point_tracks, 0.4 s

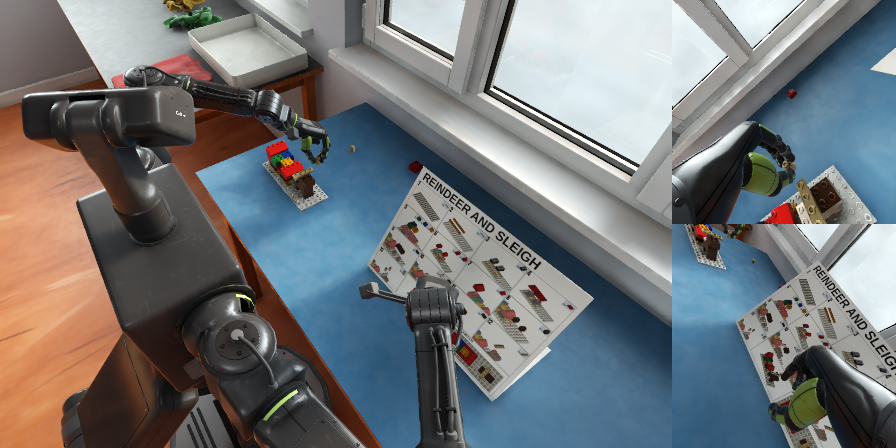R 169 179 807, 3 66 75, 36 -71 61, 22, tips 15 21 124, 15 72 125, 6 43 74, -10 40 66, -21 39 60. L -55 -191 1166, 7 66 75, -89 38 -26, 6, tips 15 -36 124, 25 -57 126, 7 -58 125, -11 -43 56, -22 -42 51. Base. Camera 875, -2 -66 -75
0: (428.1, 279.3, 0.717)
1: (417.1, 321.6, 0.794)
2: (422.0, 303.9, 0.820)
3: (0.015, 0.021, 0.124)
4: (0.015, 0.072, 0.125)
5: (0.006, 0.043, 0.074)
6: (-0.010, 0.040, 0.066)
7: (-0.021, 0.039, 0.060)
10: (311.3, 121.5, 1.076)
11: (311.8, 158.5, 1.162)
12: (320.0, 155.4, 1.169)
13: (0.015, -0.036, 0.124)
14: (0.025, -0.057, 0.126)
15: (0.007, -0.058, 0.125)
16: (-0.011, -0.043, 0.056)
17: (-0.022, -0.042, 0.051)
base: (0.000, 0.000, 0.000)

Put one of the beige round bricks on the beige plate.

0: (428.0, 279.3, 0.717)
1: (417.0, 321.7, 0.794)
2: (421.9, 303.9, 0.820)
3: (0.015, 0.022, 0.124)
7: (-0.021, 0.039, 0.059)
10: (290.2, 125.6, 1.051)
11: (293.8, 163.0, 1.137)
12: (300.0, 160.1, 1.143)
13: (0.017, -0.053, 0.118)
14: (0.022, -0.046, 0.122)
15: (0.006, -0.050, 0.121)
16: (-0.011, -0.044, 0.055)
